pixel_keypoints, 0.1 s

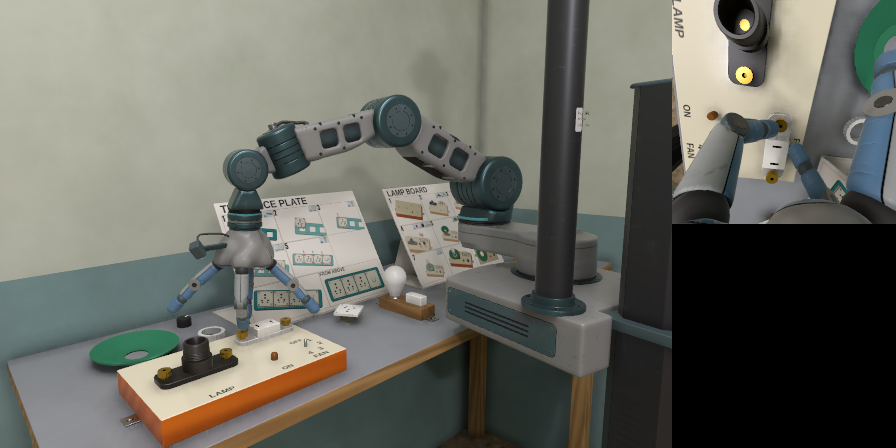R -164 164 835, -3 99 15, -8 -16 98, 24, tips 0 -22 157, 124 0 138, 0 22 158, -124 0 138. Base. Camera 374, -2 -99 -15

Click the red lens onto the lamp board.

R437521540419617543423606535t500500500i500500500m500501500r500500500
